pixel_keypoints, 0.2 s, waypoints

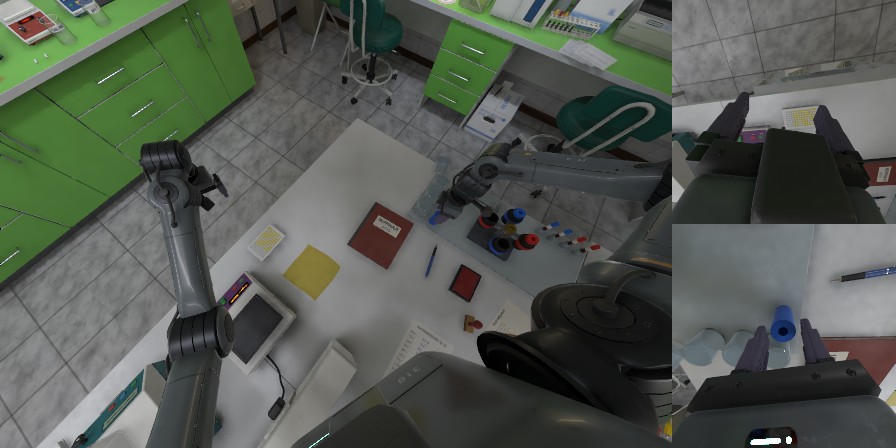R 374 -36 802, 0 36 93, -41 85 -33, 45. L -379 -72 656, -16 29 94, 84 -46 29, 94. Camera 814, 0 -36 -93

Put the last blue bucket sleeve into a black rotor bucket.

R619461506604476501600492510
